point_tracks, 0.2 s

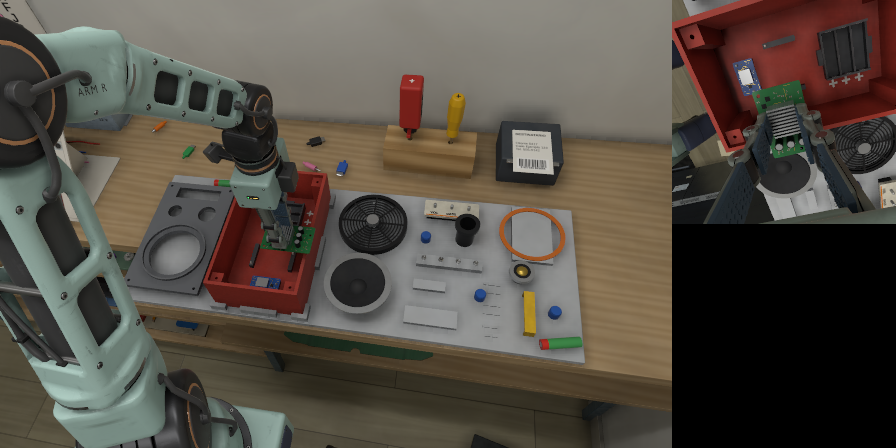R -96 10 872, 10 57 82, 18 -82 55, 29. Base. Camera 862, -9 -56 -82
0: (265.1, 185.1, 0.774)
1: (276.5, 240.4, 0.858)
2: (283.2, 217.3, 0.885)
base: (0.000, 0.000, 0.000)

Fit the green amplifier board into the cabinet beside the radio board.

0: (247.6, 188.1, 0.807)
1: (260.4, 238.8, 0.894)
2: (266.1, 220.5, 0.916)
